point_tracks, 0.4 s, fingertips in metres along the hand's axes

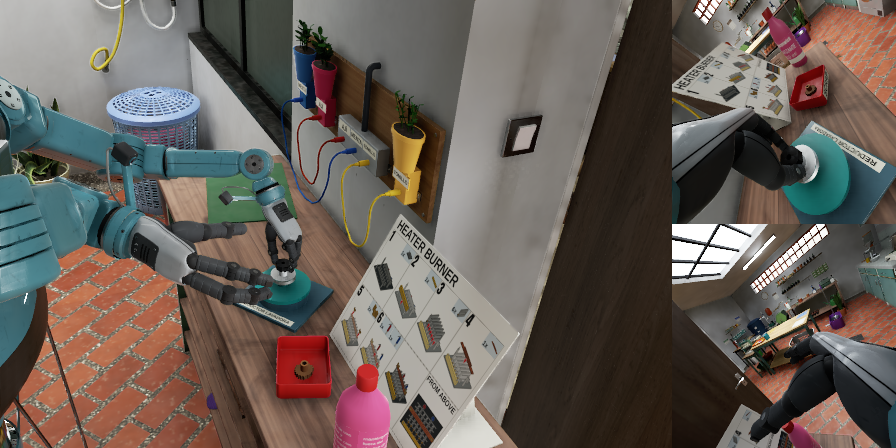R -106 38 722, 89 5 46, 36 54 -76, 96, tips 15 -12 123, 21 106 124, 4 106 125. L -113 84 1291, -4 84 54, -71 -41 57, 17, tips 21 -24 124, 15 -68 126, 7 -44 63. Base. Camera 877, 5 -84 -54
0: (146.7, 251.3, 0.667)
1: (237.1, 228.2, 0.766)
2: (260.7, 283.7, 0.678)
3 thumb: (0.015, -0.012, 0.123)
4 index: (0.021, 0.106, 0.124)
5 middle: (0.004, 0.106, 0.125)
10: (283.1, 215.2, 1.225)
11: (277.8, 258.0, 1.301)
12: (289.0, 265.5, 1.280)
13 thumb: (0.021, -0.024, 0.124)
14 index: (0.015, -0.068, 0.126)
15 middle: (0.007, -0.044, 0.063)
base: (0.000, 0.000, 0.000)

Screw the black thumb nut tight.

0: (146.8, 251.1, 0.667)
1: (237.3, 228.1, 0.766)
2: (260.9, 283.6, 0.678)
10: (282.7, 215.5, 1.225)
11: (276.2, 257.4, 1.303)
12: (289.9, 266.8, 1.276)
13 thumb: (0.018, -0.017, 0.124)
14 index: (0.014, -0.076, 0.126)
15 middle: (0.007, -0.043, 0.066)
